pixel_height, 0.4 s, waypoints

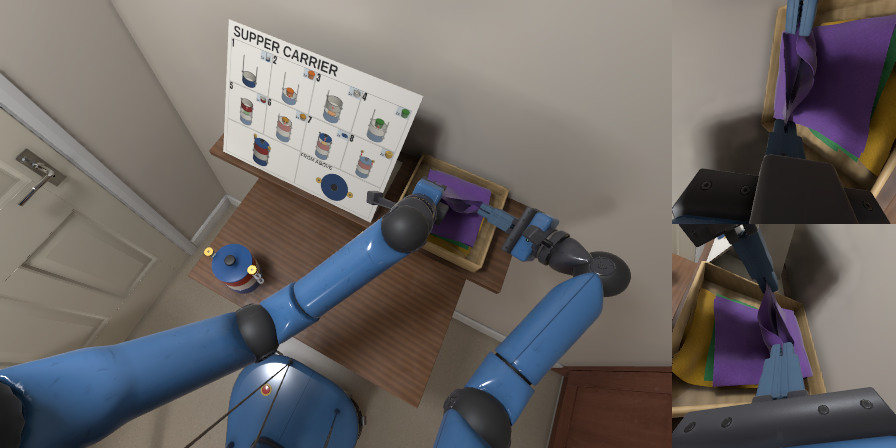R 333 624 303, -53 44 73, 35 -67 66, 2. L 219 619 345, 45 62 65, -28 79 -55, 2. Base. Camera 1037, 2 92 40, 100 -2 0

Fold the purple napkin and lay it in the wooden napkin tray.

R482217403491502502501 L428198408496501501501 B500500500
